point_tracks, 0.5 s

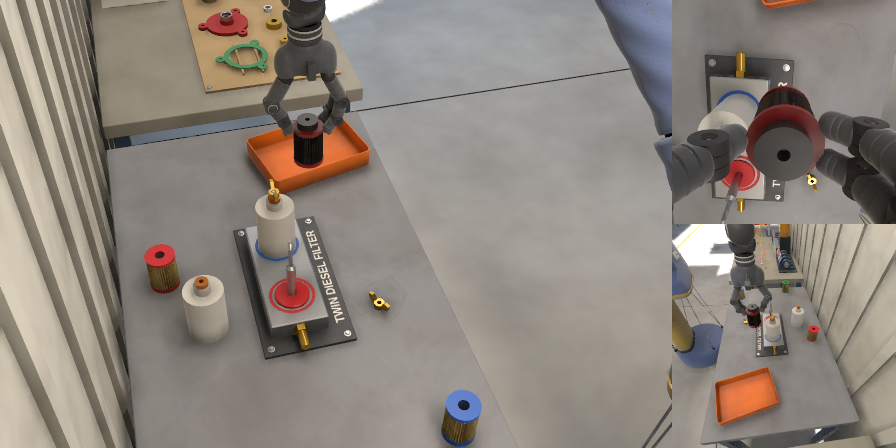R -53 -190 1485, 0 72 69, 96 -18 19, 49, tips 0 -37 177, 15 34 178, -15 35 178. Base. Camera 1164, 1 -72 -70
0: (304.7, 65.7, 1.402)
1: (288.2, 123.9, 1.478)
2: (324.3, 118.2, 1.491)
3: (0.000, -0.037, 0.177)
4: (0.015, 0.034, 0.178)
5: (-0.015, 0.035, 0.178)
base: (0.000, 0.000, 0.000)

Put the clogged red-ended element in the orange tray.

0: (315.0, 50.3, 1.516)
1: (302.9, 104.3, 1.595)
2: (329.1, 100.1, 1.605)
3: (0.000, -0.024, 0.174)
4: (0.015, 0.025, 0.176)
5: (-0.015, 0.025, 0.176)
